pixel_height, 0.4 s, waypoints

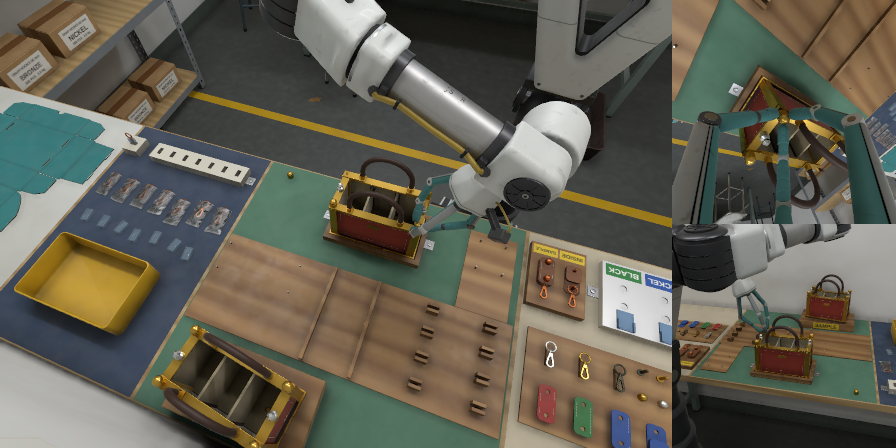R 139 605 357, -38 91 14, -89 -40 22, 16, tips 0 -14 198, 11 7 198, -13 6 199. Base. Camera 740, -3 86 52, 100 4 0

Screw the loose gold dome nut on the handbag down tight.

R418225134549382482498t500501500i499497499m501500500 B500500500
